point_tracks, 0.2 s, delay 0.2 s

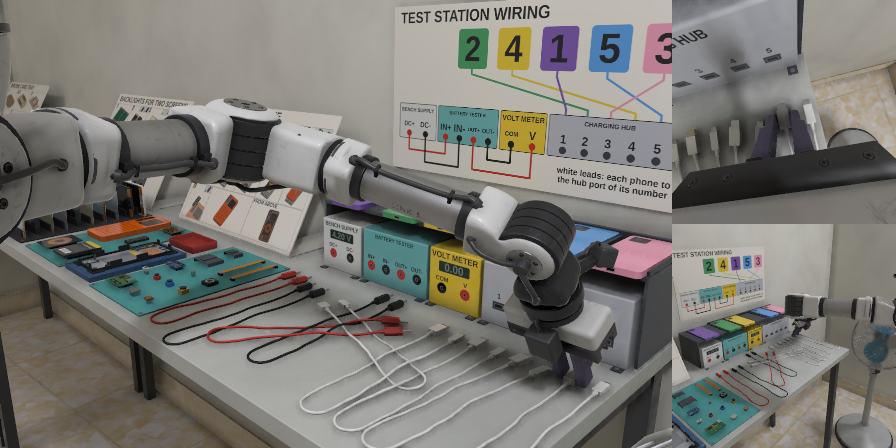R 291 181 784, 38 74 56, 67 20 -71, 19. Camera 407, -1 -96 -27
0: (553.3, 305.6, 0.717)
1: (556.8, 364.6, 0.798)
2: (586.8, 376.2, 0.770)

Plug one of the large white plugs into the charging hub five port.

0: (553.5, 304.0, 0.716)
1: (564.2, 366.0, 0.791)
2: (579.4, 371.9, 0.777)
